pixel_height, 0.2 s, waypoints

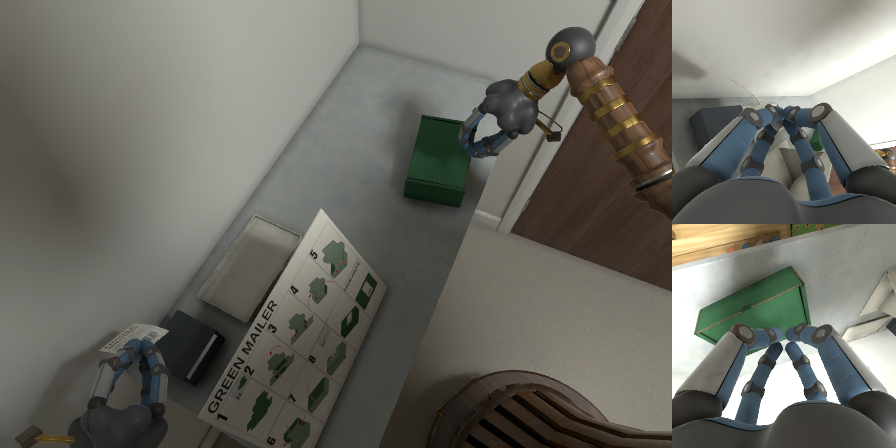R 270 801 675, -45 89 0, -88 -45 -14, 13, tips 0 -16 179, 17 0 179, 0 16 179, -16 0 179. L -381 700 174, -13 24 96, -19 -96 21, 9, tips 0 11 178, 10 -2 180, 2 -17 180, -12 -1 179. Base. Camera 972, -6 86 50, 100 7 0

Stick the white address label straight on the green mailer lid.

R471143172500500500499t500501499i500499499m500500500r500499500 L126339320503492494491t500497498i495497498m497507496r505499498 B500500500
